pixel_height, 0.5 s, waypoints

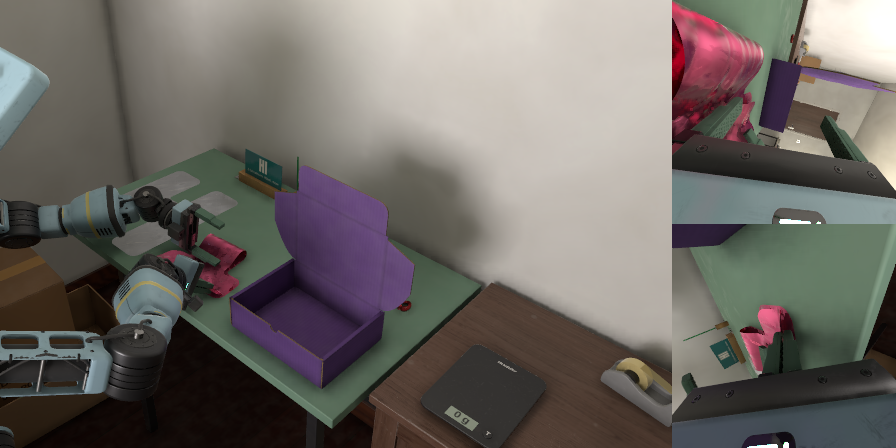R -254 983 1163, 43 65 63, -35 76 -54, 2. L -242 923 1256, 85 18 -50, 15 -98 -9, 110. Base. Camera 1000, 3 56 83, 100 -5 0

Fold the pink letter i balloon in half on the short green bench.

R206287017500500499501 L232233071500500500500 B500500500
